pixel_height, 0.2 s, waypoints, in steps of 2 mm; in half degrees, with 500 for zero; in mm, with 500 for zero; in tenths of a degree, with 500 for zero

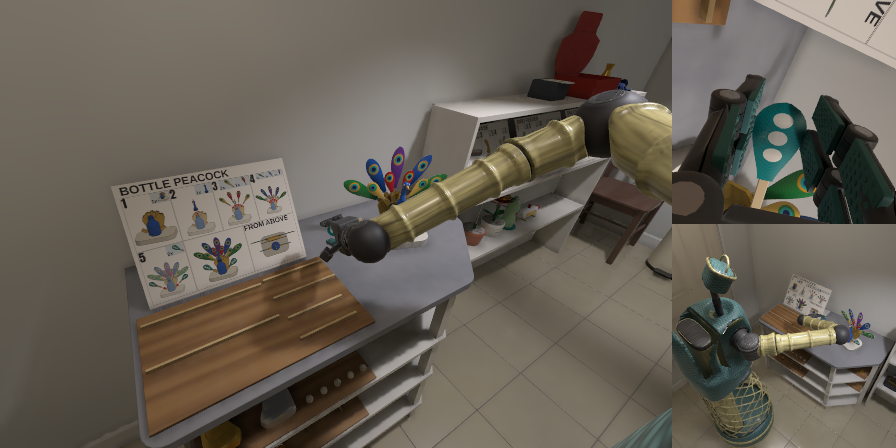R 13 471 699, -30 46 84, -36 -87 35, 41. Base. Camera 1376, 2 54 84, 100 -4 0

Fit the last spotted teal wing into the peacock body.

R341223455508510530491 B500500500
